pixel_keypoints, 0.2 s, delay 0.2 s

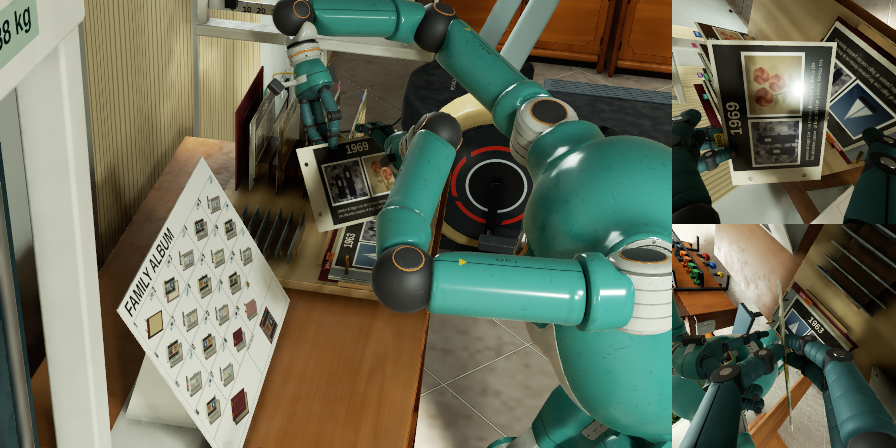R -10 -143 1913, 28 96 -5, -43 17 88, 0, tips 0 -8 144, 12 7 146, -12 8 146. L 73 -81 1897, -37 24 90, 25 96 -15, 126, tips 0 92 134, 12 -91 136, -12 -91 136. Base. Camera 1104, 5 -85 -53

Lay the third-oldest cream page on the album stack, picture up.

R476281502498375501493380501t500520488i500483492m500484492 L572399504550482507528363499t500500500i500501500m500500500
